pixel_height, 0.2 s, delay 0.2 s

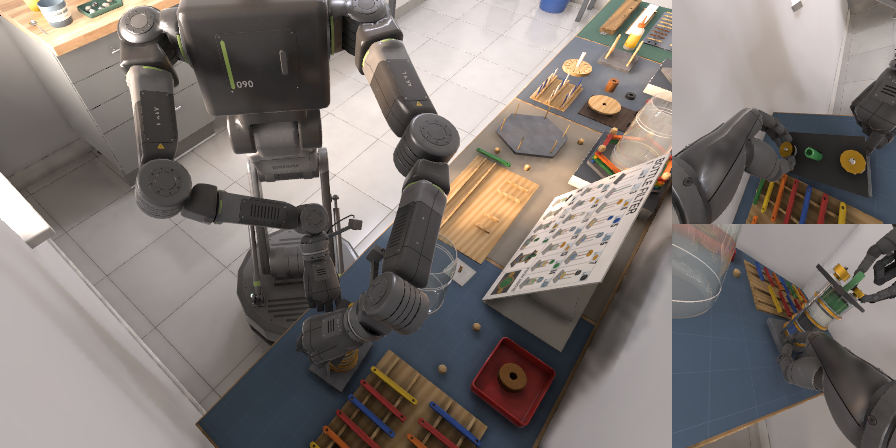R -24 883 428, 5 98 -19, 23 -20 -95, 0, tips 32 78 95, 28 110 122, 6 40 64, -10 37 59, -22 37 54. L -29 724 275, 0 100 0, 100 0 2, 19, tips 15 -31 124, 24 -64 125, 7 -64 125, -10 -43 56, -22 -42 51. Base. Camera 893, -1 79 61, 100 2 0

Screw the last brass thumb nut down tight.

R331308005503500501500t500500500i500491502m500500501r500500500l500500501 L326346169500440500505t500503500i500497500m500497500r500501501l500500500 B500500500
